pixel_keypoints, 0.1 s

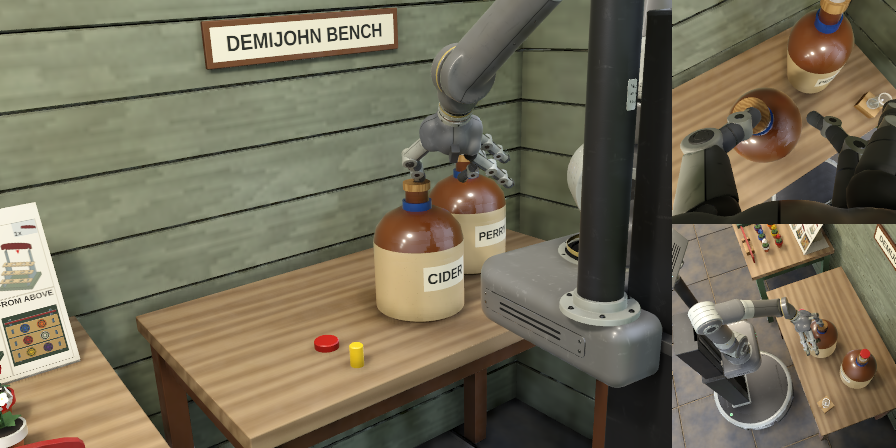R 210 -99 1350, 1 53 85, 100 -1 -1, 63, tips 0 -44 175, 30 124 157, 0 42 178, -30 125 157. Camera 612, -6 -95 -30

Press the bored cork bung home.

R609357498581418497626414497t500496501i500500500m500501500r500500500
